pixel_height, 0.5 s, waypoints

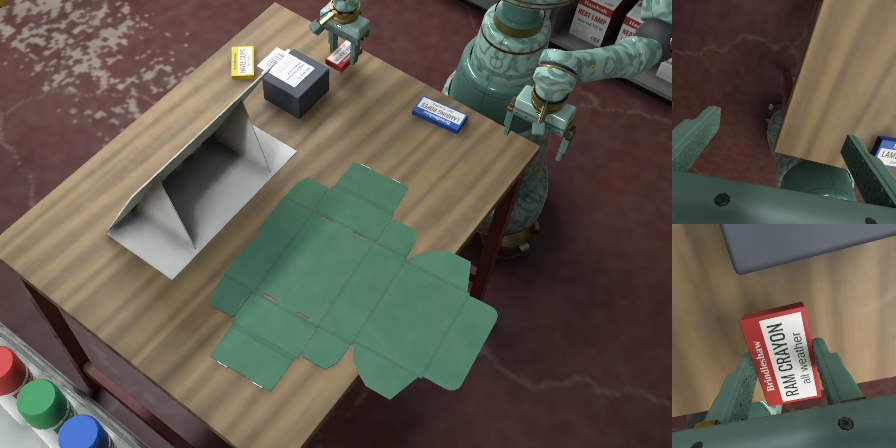R 26 1401 1413, -1 100 0, -80 -1 60, 50. L 420 1308 1067, 0 100 0, -83 0 56, 110. Base. Camera 1459, 0 84 55, 100 -1 0

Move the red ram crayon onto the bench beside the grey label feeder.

R315043035500500500497 L533140152 B500500500
